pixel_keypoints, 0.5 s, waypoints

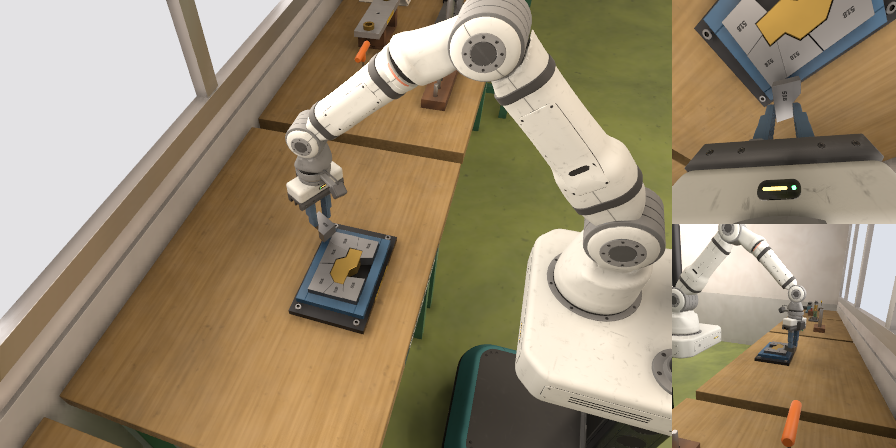R -35 -17 1110, 7 66 75, -76 52 -39, 25. Camera 1720, -7 -66 -75

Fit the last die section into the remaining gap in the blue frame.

R508457454515517451506519467
